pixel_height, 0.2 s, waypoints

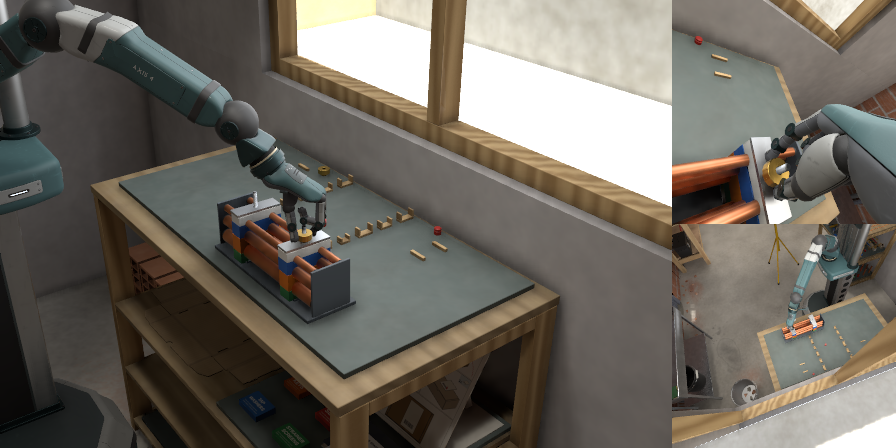R -60 707 1284, -1 100 0, 98 1 -21, 5, tips 0 31 125, 29 57 125, 7 45 71. Base. Camera 853, 0 47 88, 100 1 0

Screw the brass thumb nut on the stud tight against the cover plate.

R304231146500500500495t516511497i493489494m500500500 B500500500
